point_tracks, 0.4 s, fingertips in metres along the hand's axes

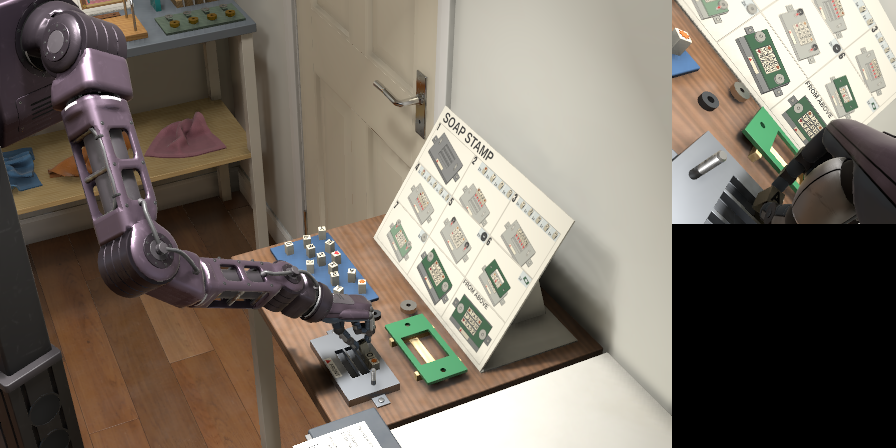R 43 193 1632, 30 82 49, 88 -44 20, 4, tips 12 26 104, 13 48 105, 6 38 52, -8 35 47, -18 35 43. Base. Camera 1140, -3 -82 -57
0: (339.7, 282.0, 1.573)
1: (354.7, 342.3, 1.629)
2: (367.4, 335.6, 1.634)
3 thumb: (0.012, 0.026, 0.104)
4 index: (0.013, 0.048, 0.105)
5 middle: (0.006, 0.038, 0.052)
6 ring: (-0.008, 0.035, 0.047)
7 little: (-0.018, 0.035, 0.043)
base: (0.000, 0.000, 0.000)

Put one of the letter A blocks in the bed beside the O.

0: (341.7, 285.8, 1.575)
1: (357.6, 345.5, 1.632)
2: (368.1, 340.0, 1.636)
3 thumb: (0.014, 0.037, 0.101)
4 index: (0.015, 0.038, 0.101)
6 ring: (-0.009, 0.035, 0.047)
